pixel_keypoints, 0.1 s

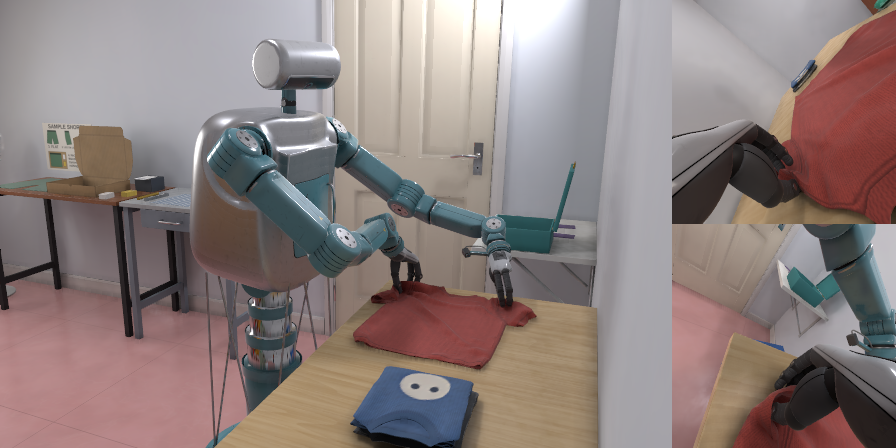R 193 180 1628, 1 97 24, 81 -15 56, 20, tips 15 29 124, 21 64 125, 4 65 125. L 441 204 1517, 10 99 -12, 13 11 99, 21, tips 15 -29 124, 21 -65 126, 4 -65 125. Base. Camera 580, 0 -97 -24

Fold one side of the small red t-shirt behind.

R568533500561596498573590501t500497500i500503500m500503500 L659546500664613503666614497t500506500i500497500m500497500
